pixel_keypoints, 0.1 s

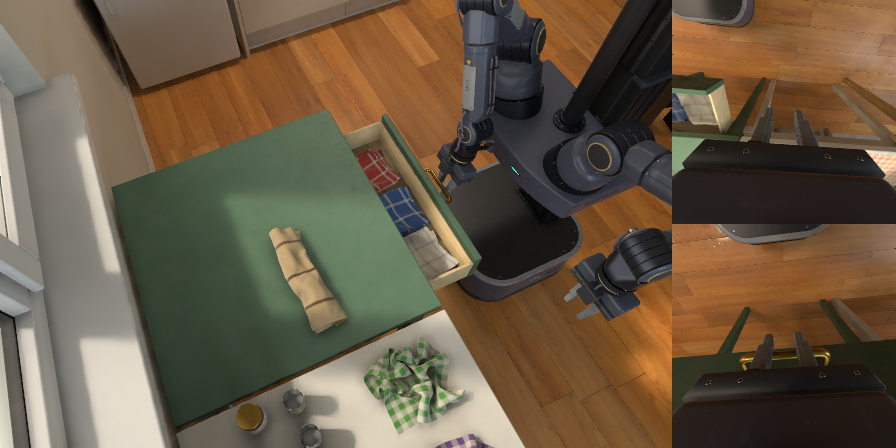R 309 -111 1366, -16 55 82, 40 80 -45, 30. L 485 163 959, -7 51 86, 41 80 -44, 30. Base. Camera 1867, -3 -48 -88

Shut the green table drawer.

R617402499596434498605455498 L773583500
